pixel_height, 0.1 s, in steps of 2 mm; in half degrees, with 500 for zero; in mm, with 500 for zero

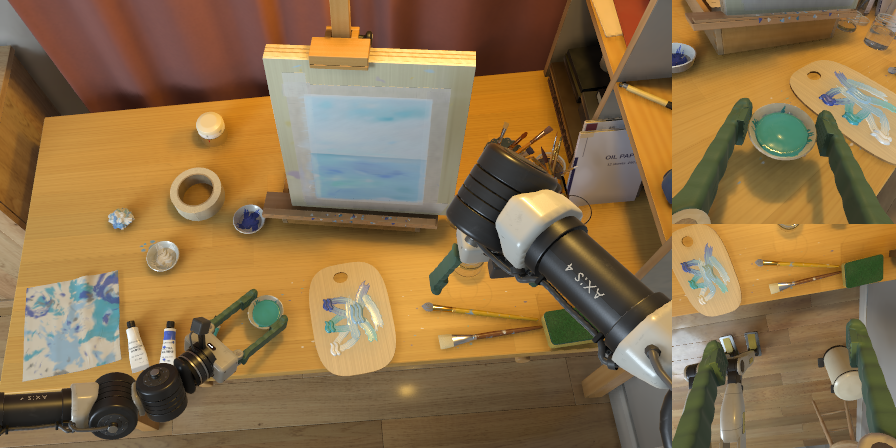R 151 880 333, 0 100 0, 100 0 6, 124. L -223 1177 388, 61 39 69, 75 0 -66, 66. Camera 1967, -7 90 44, 100 7 0

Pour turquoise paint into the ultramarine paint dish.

R483277544 L259295396498501502496
